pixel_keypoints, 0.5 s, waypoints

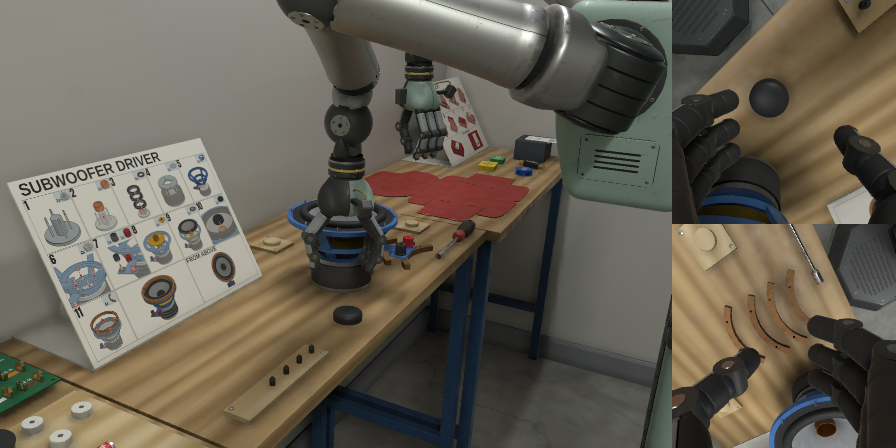R 174 -162 1409, 1 95 33, 56 27 -79, 36, tips 0 -27 145, 23 26 147, 0 26 147, -23 26 146. L 11 62 1103, -4 95 31, -96 5 -27, 72, tips 0 48 145, 23 -41 147, 0 -41 147, -23 -41 147. Base. Camera 1380, 3 -95 -32

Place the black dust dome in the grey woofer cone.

R596323552590398551595407547t500499500i500501500m500501500r500500500 L515490532489590534536585527t500498500i500500500m500500500r500500500 B500500500
